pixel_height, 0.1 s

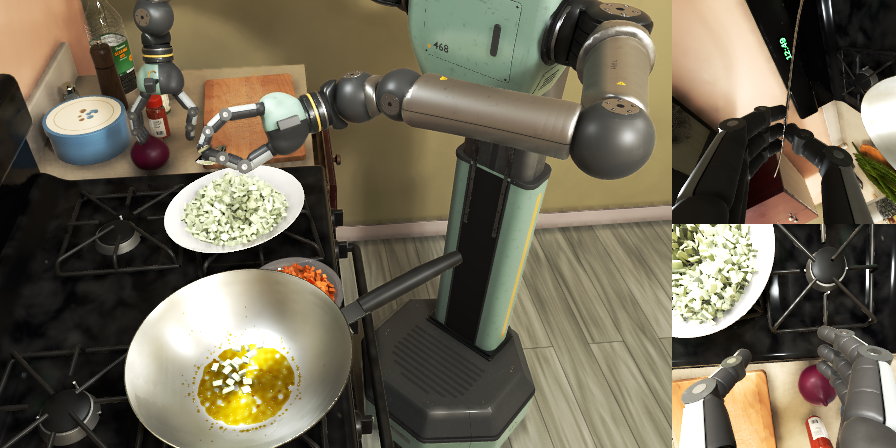R -364 695 1076, -2 95 -31, -99 -5 -10, 78, tips 0 -48 145, 23 46 147, 0 47 146, -23 47 147. L -190 500 734, -93 16 -33, 30 85 -44, 0, tips 0 8 144, 23 -5 146, 0 -6 146, -23 -7 146. Camera 840, -1 66 75, 100 1 0

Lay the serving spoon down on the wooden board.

R175125155493497493501t500500500i500500500m500500500r500500500 L209141320504506505500t500477487i500515492m500516492r500517491
